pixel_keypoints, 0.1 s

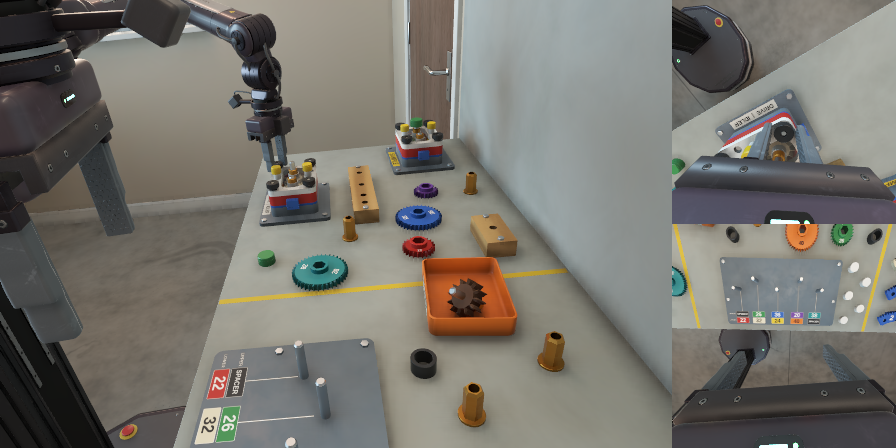R -165 25 305, 9 87 49, 14 48 -87, 110. L -139 -142 1064, 9 87 49, 52 -46 72, 34. Base. Camera 470, -9 -87 -49

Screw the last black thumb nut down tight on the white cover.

R179283500 L432334500442402504438416497 B500500500
